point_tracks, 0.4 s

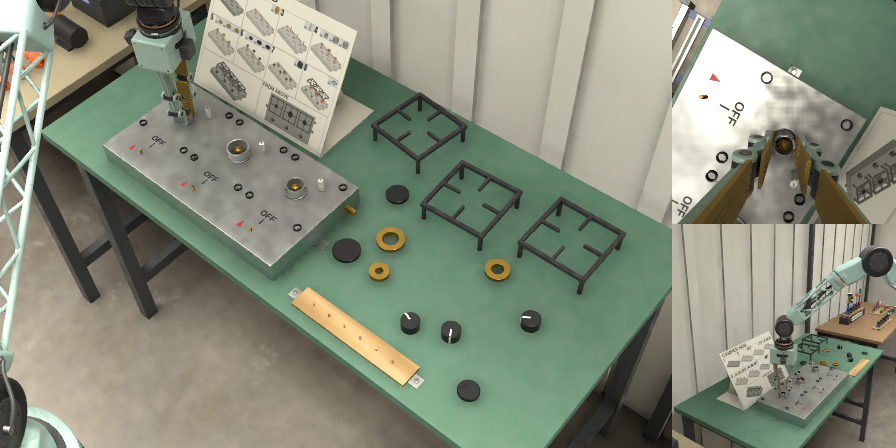R -345 -259 1978, 6 62 78, 34 -75 57, 30. Camera 1435, -6 -63 -78
0: (171.6, 68.3, 1.884)
1: (177.8, 116.2, 1.963)
2: (187.5, 101.3, 1.992)

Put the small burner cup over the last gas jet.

0: (172.0, 68.4, 1.886)
1: (176.8, 118.1, 1.961)
2: (188.8, 99.7, 1.997)
